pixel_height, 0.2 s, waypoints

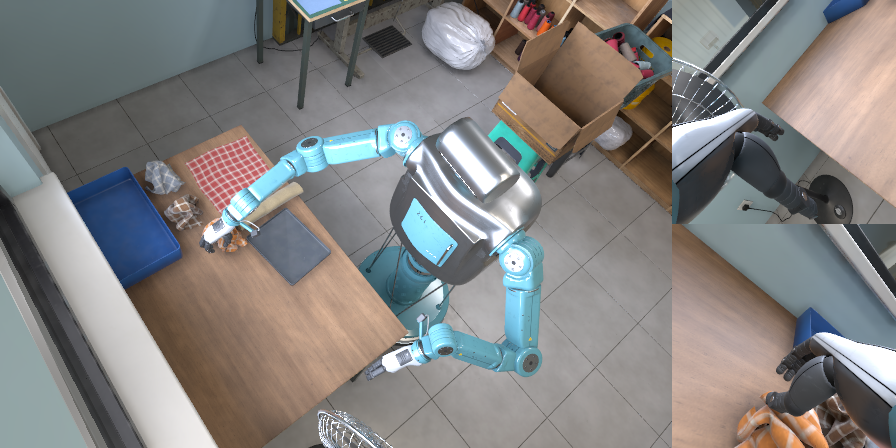R -194 1438 686, 0 100 0, -91 0 -42, 30, tips 15 24 124, 21 69 125, 4 69 125. L 339 1400 307, -7 100 -3, 91 7 40, 96, tips 15 12 123, 21 -106 124, 5 -106 126. Base. Camera 1505, 12 87 48, 99 -13 0

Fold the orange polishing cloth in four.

R218248048500507500499t500500500i500499500m500500500 L385366105500500500500t501500500i500500500m500500500 B500500500
